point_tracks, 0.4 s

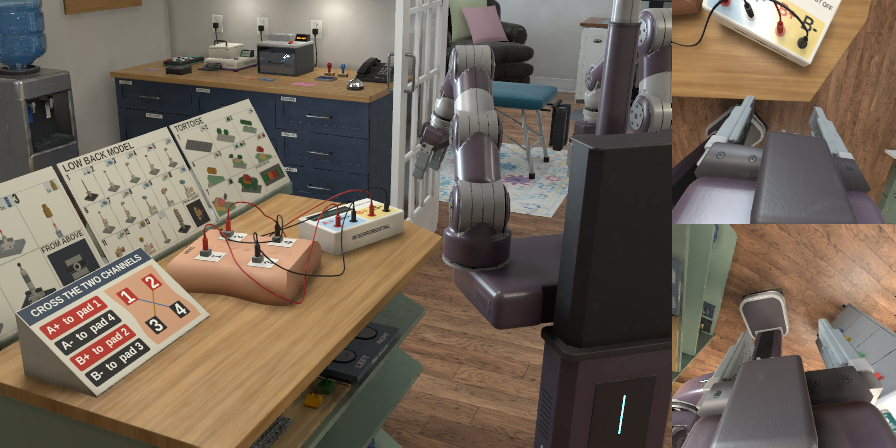R 613 -125 1903, 0 94 35, 97 -8 23, 94. L 234 -142 2046, -26 83 50, 55 -30 78, 80. Base. Camera 1600, 0 -94 -35
0: (596.6, 121.6, 1.861)
1: (569.3, 172.3, 1.890)
2: (611.9, 169.1, 1.916)
10: (440.9, 126.6, 1.986)
11: (434.4, 163.3, 2.085)
12: (416.6, 172.7, 2.006)
base: (0.000, 0.000, 0.000)

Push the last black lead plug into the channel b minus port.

done
